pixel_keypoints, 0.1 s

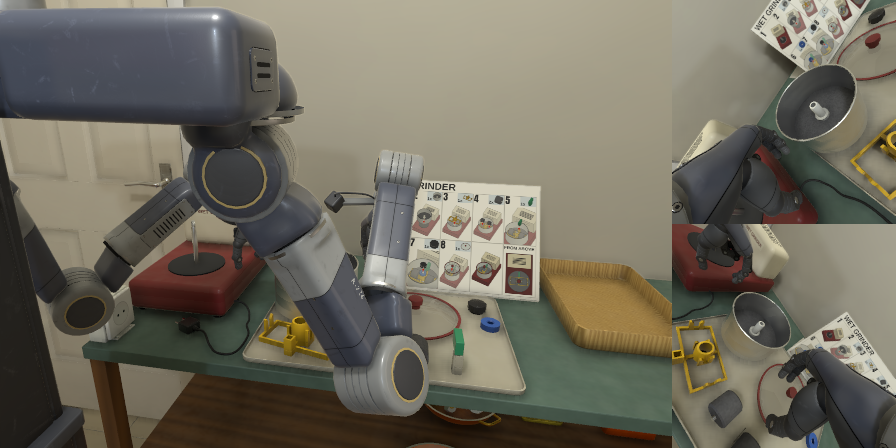R 81 82 852, 10 94 34, -19 -32 93, 54, tips 15 12 124, 24 79 126, 6 82 125, -10 40 66, -21 39 60. L -193 76 979, -12 92 38, -52 27 -81, 54, tips 15 -12 124, 24 -79 126, 6 -82 125, -10 -40 67, -21 -39 60. Base. Camera 542, 1 -95 -32

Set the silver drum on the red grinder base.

R530473522543565537531549513t500510500i500493500m500488500r500500500l500500500 L420474504407551520426540499t500490500i500507500m500512500r500500500l500500500 B500500500
